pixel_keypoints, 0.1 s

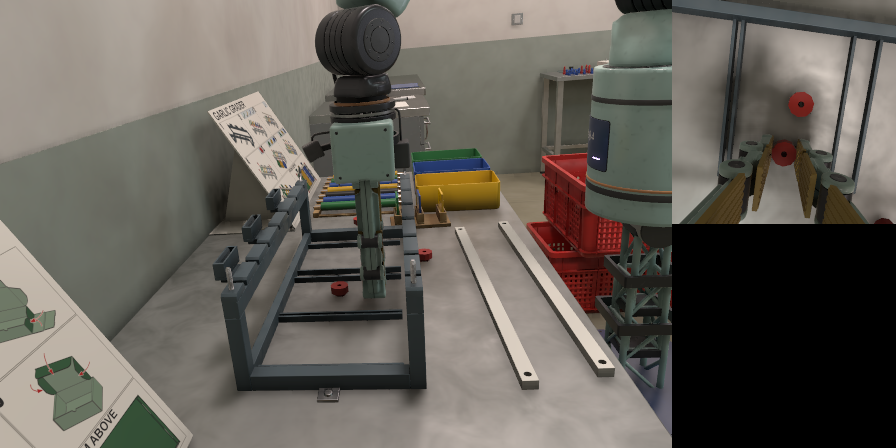R 58 81 797, 9 94 33, 11 -33 94, 27. Base. Camera 372, -9 -94 -32

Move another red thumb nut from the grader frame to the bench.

R529421483535542499535534468 B500500500
